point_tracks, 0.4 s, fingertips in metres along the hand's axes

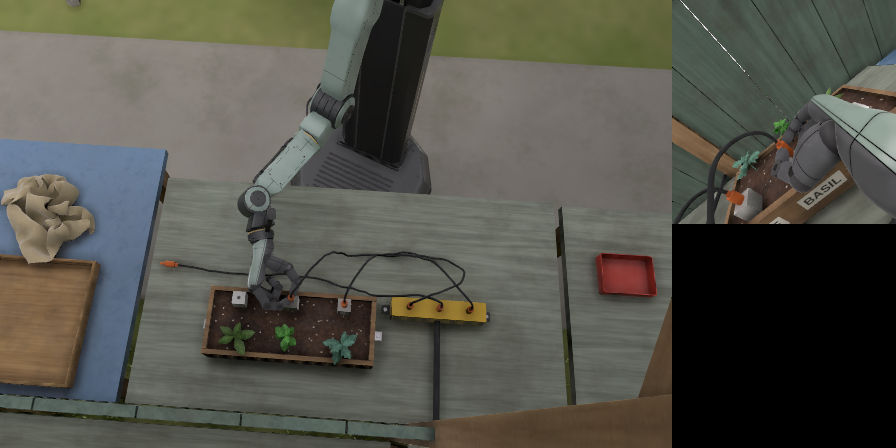R -104 184 1343, 75 66 4, -63 73 -25, 2, tips 24 40 129, 24 69 131, 8 54 76, -14 52 67. Base. Camera 1457, 0 -35 -94
0: (253.8, 266.9, 1.338)
1: (294.6, 296.0, 1.346)
2: (288.6, 303.1, 1.340)
3 thumb: (0.024, 0.040, 0.129)
4 index: (0.024, 0.069, 0.131)
5 middle: (0.008, 0.054, 0.076)
6 ring: (-0.014, 0.052, 0.067)
base: (0.000, 0.000, 0.000)

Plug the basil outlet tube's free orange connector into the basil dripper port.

0: (254.3, 267.4, 1.342)
1: (294.7, 296.8, 1.350)
2: (289.3, 303.1, 1.345)
3 thumb: (0.024, 0.051, 0.124)
4 index: (0.027, 0.056, 0.122)
6 ring: (-0.014, 0.051, 0.067)
